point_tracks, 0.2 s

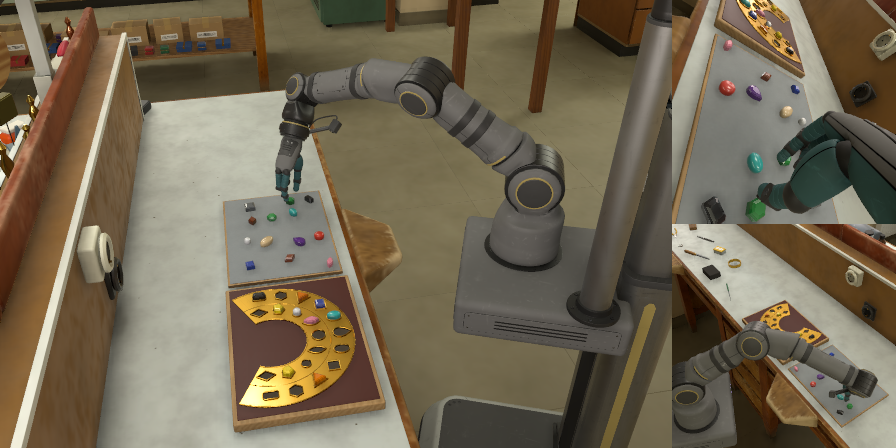R -96 -69 1437, 4 81 58, -45 53 -72, 17, tips 13 19 104, 12 60 106, 5 36 62. Base. Camera 808, -3 -82 -57
0: (285.7, 141.4, 1.368)
1: (294.4, 186.6, 1.450)
2: (285.8, 195.1, 1.424)
3: (0.013, 0.019, 0.104)
4: (0.012, 0.060, 0.106)
5: (0.005, 0.036, 0.062)
base: (0.000, 0.000, 0.000)

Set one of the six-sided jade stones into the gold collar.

0: (284.6, 140.4, 1.396)
1: (293.0, 185.1, 1.478)
2: (283.8, 193.1, 1.452)
